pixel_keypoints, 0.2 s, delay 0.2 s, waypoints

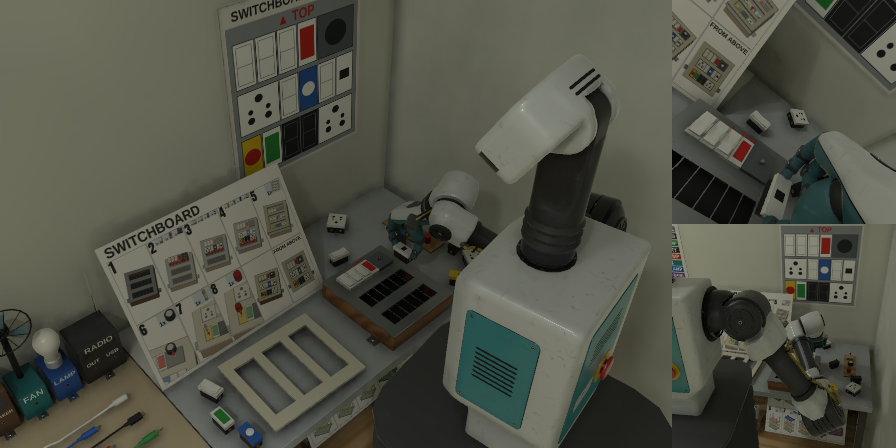R 148 51 1441, 0 77 63, -67 -47 57, 24, tips 15 19 124, 15 73 125, 6 45 63, -10 43 56, -22 42 51. Base. Camera 1051, 0 -78 -63

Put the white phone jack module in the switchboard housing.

R573482495573552497563542491t502524494i503475493m500500500r500499500l501499500 B500500499
